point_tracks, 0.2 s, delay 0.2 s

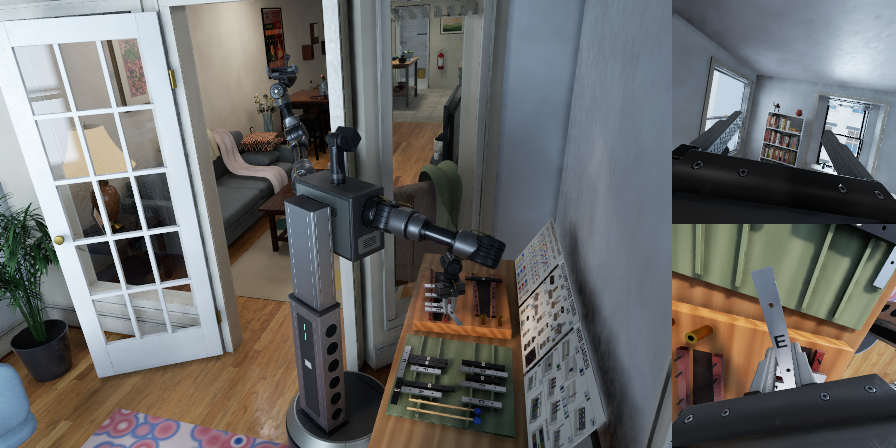R 456 344 1923, 6 91 41, -97 15 -18, 21. L -251 -707 2164, -4 9 -100, -100 8 5, 110. Base. Camera 1241, -6 -91 -40
0: (449.2, 282.8, 1.874)
1: (452.9, 307.5, 1.927)
2: (443.4, 309.3, 1.919)
10: (283.6, 73.1, 2.283)
11: (265.5, 68.5, 2.167)
12: (293.8, 65.8, 2.160)
base: (0.000, 0.000, 0.000)

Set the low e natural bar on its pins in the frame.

0: (445.6, 270.8, 1.961)
1: (447.4, 294.4, 2.017)
2: (441.6, 296.8, 2.003)
10: (283.6, 73.2, 2.283)
11: (265.5, 68.5, 2.167)
12: (293.8, 65.8, 2.161)
